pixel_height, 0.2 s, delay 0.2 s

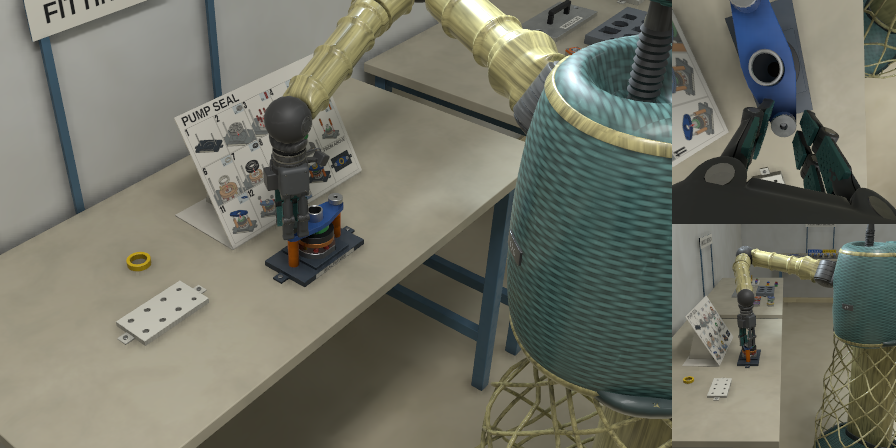R -87 992 1385, 0 100 0, 31 0 -95, 37. Base. Camera 1112, 0 58 81, 100 0 0

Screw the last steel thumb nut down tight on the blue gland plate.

R291222120500408500500
